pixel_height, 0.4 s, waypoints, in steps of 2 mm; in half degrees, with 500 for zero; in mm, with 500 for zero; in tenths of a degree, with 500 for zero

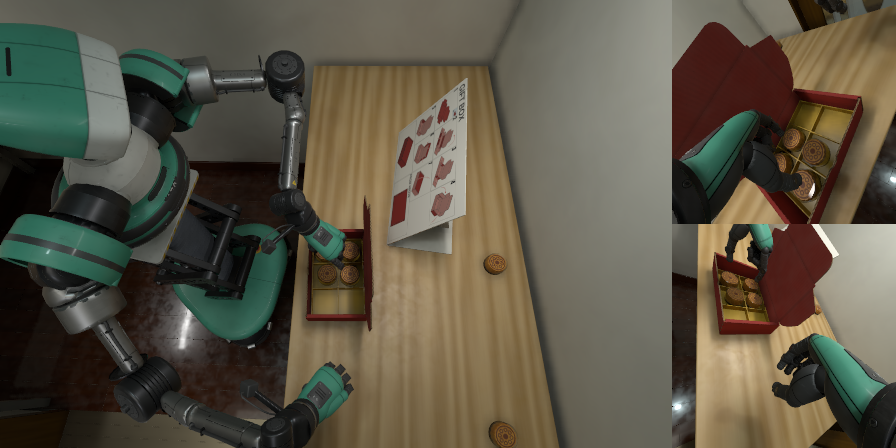R -52 829 -18, 1 100 0, 67 0 74, 20, tips 15 29 124, 21 64 125, 4 64 125, -13 65 122, -27 67 109. L -49 863 278, 0 100 3, -82 -2 57, 44, tips 15 -6 125, 15 -87 125, 6 -43 74, -10 -40 65, -22 -39 59. Base. Camera 1758, -3 92 40, 100 3 0

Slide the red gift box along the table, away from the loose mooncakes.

R323381465500500500501t500499500i500500500m500500500r500500500l500500500 L329245442508466497499t500500500i500500500m500500500r500500500l500500500 B501500500
